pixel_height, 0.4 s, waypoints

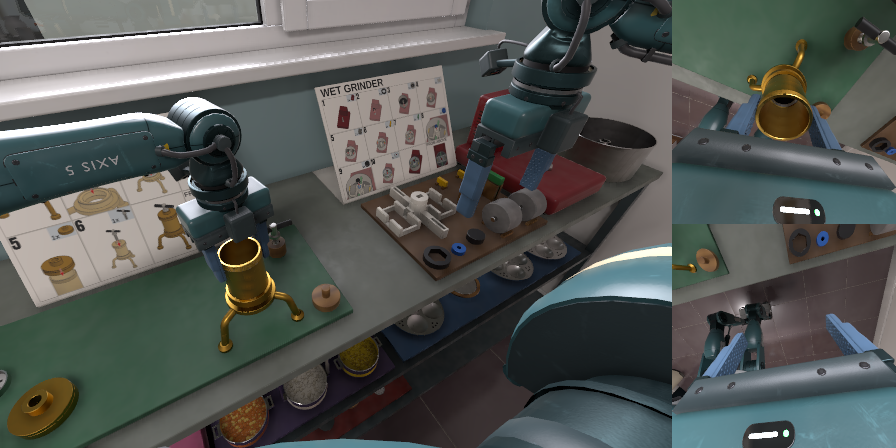R 212 231 328, 0 100 0, 88 0 48, 110. L -145 356 324, 0 100 -1, 75 0 67, 64. Base. Camera 514, 0 66 75, 100 0 0

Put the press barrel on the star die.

R500191283 L241258160500609499490 B500500500
